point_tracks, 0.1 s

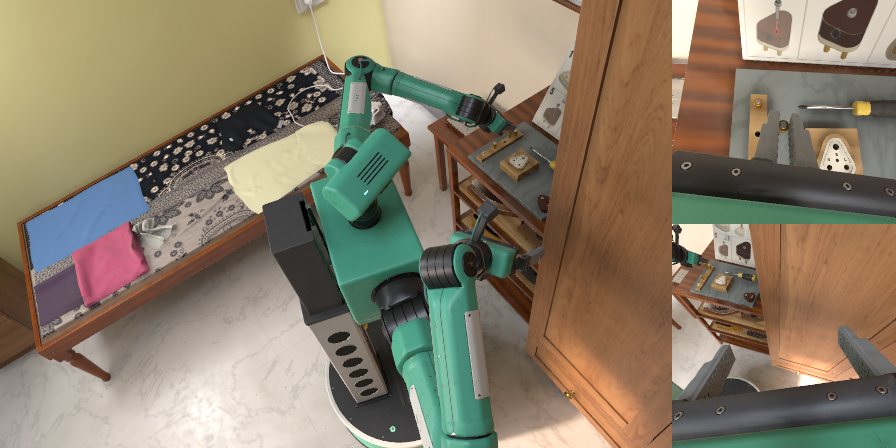R 323 36 953, 69 -16 70, 71 29 -64, 110. L 575 -324 1676, 79 13 60, 35 70 -62, 11. Base. Camera 1391, -23 -58 -78
0: (474.9, 254.8, 0.869)
1: (476.0, 231.6, 0.995)
2: (540.4, 253.2, 0.912)
10: (487.0, 115.5, 1.604)
11: (511.9, 127.7, 1.666)
12: (506.6, 122.2, 1.685)
base: (0.000, 0.000, 0.000)

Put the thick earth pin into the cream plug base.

0: (475.8, 255.0, 0.869)
1: (476.6, 231.7, 0.995)
2: (541.2, 253.4, 0.912)
10: (494.6, 123.3, 1.575)
11: (518.7, 134.4, 1.641)
12: (515.1, 130.8, 1.653)
